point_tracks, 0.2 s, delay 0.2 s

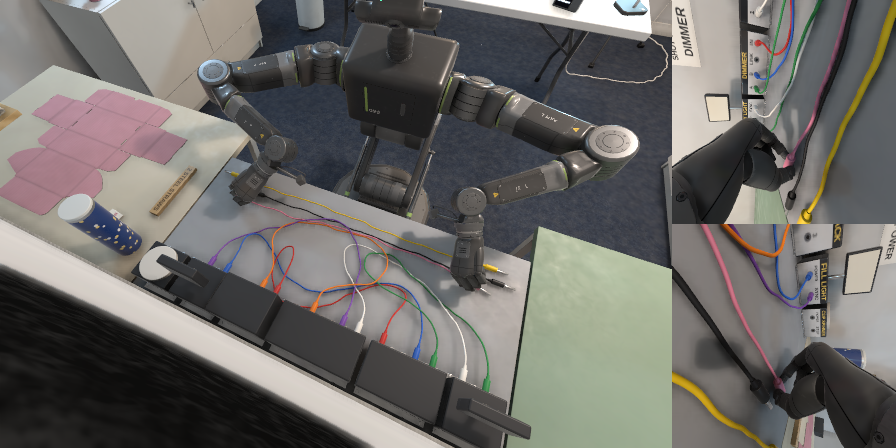R -297 -87 950, -59 13 80, -41 80 -44, 2, tips 15 35 123, 16 60 124, 7 44 68, -10 40 60, -21 39 55. L 360 154 789, 57 70 44, 58 -72 38, 3, tips 15 -34 125, 16 -60 126, 7 -44 74, -10 -40 66, -21 -39 60. Base. Camera 789, -3 -49 -87
0: (254.9, 186.6, 0.855)
1: (242.3, 192.8, 0.955)
2: (238.6, 198.1, 0.945)
3: (0.015, 0.035, 0.123)
4: (0.016, 0.060, 0.124)
5: (0.007, 0.044, 0.068)
6: (-0.010, 0.040, 0.060)
7: (-0.021, 0.039, 0.055)
10: (454.7, 252.1, 0.737)
11: (474.7, 278.8, 0.793)
12: (471.1, 285.7, 0.785)
13: (0.015, -0.034, 0.125)
14: (0.016, -0.060, 0.126)
15: (0.007, -0.044, 0.074)
16: (-0.010, -0.040, 0.066)
17: (-0.021, -0.039, 0.060)
base: (0.000, 0.000, 0.000)

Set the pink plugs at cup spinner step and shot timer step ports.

0: (256.5, 186.0, 0.846)
1: (243.5, 192.5, 0.946)
2: (240.0, 197.4, 0.937)
3: (0.015, 0.036, 0.123)
4: (0.016, 0.059, 0.124)
5: (0.007, 0.044, 0.064)
6: (-0.011, 0.042, 0.057)
7: (-0.021, 0.040, 0.052)
10: (452.1, 249.4, 0.733)
11: (472.2, 276.8, 0.789)
12: (469.0, 282.9, 0.782)
13: (0.017, -0.049, 0.120)
14: (0.019, -0.046, 0.121)
15: (0.007, -0.044, 0.070)
16: (-0.010, -0.040, 0.061)
17: (-0.020, -0.039, 0.057)
